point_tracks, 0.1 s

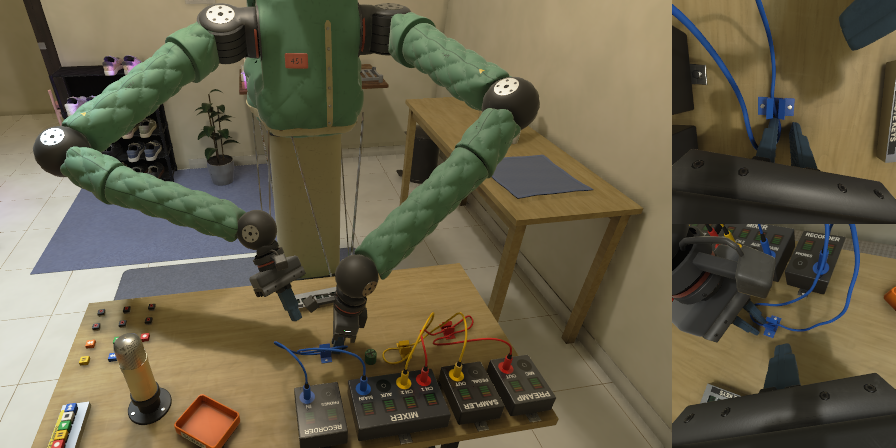R -91 203 1001, 39 91 11, -73 38 -57, 0. L 2 275 1024, -19 81 55, 0 -56 83, 17. Base. Camera 817, 1 -83 -56
0: (272.2, 265.4, 0.988)
1: (297.7, 311.7, 1.007)
2: (290.7, 316.1, 0.995)
10: (346.8, 306.0, 0.958)
11: (335.8, 337.0, 1.039)
12: (335.9, 349.8, 1.009)
base: (0.000, 0.000, 0.000)

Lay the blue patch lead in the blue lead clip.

10: (347.2, 303.9, 0.955)
11: (336.1, 335.1, 1.036)
12: (336.1, 347.9, 1.006)
